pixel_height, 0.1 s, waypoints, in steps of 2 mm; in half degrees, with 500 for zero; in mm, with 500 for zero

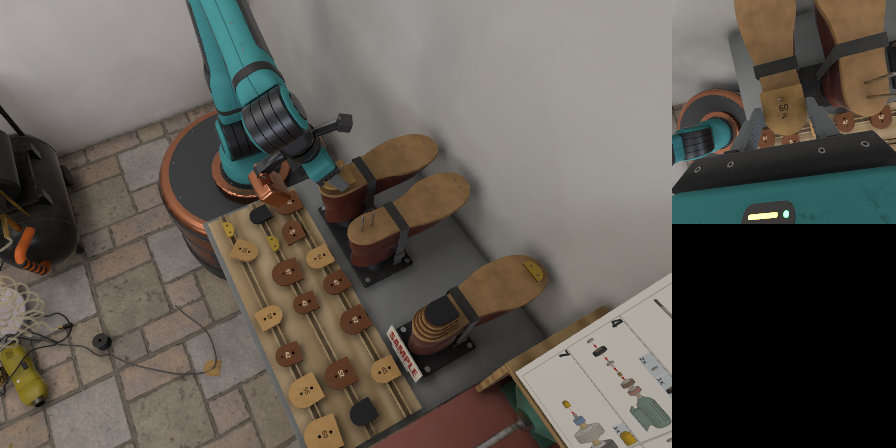R -7 743 553, 40 89 21, 46 0 -89, 59. Camera 1707, 0 86 50, 100 0 0

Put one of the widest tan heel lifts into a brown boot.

R333178471501500500509
